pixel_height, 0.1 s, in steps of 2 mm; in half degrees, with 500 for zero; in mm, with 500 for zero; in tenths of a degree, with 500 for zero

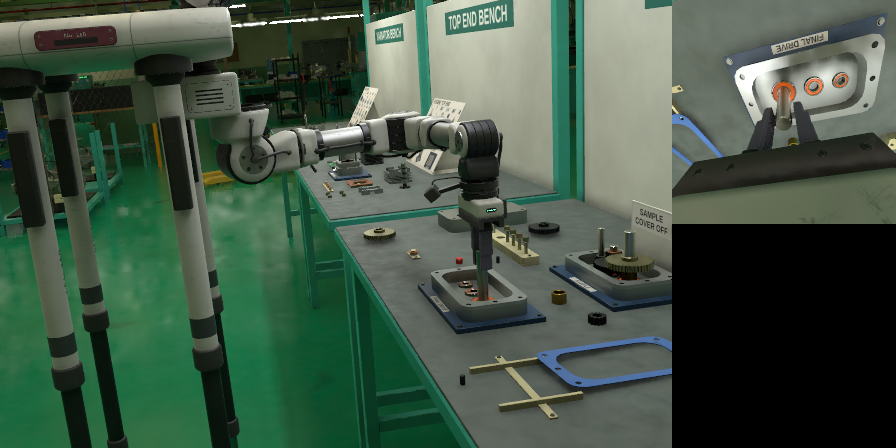R 236 390 1236, 0 100 0, -15 0 99, 28. Base. Camera 1309, -2 23 97, 100 9 0

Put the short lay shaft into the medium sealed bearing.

R481256463 B500500500
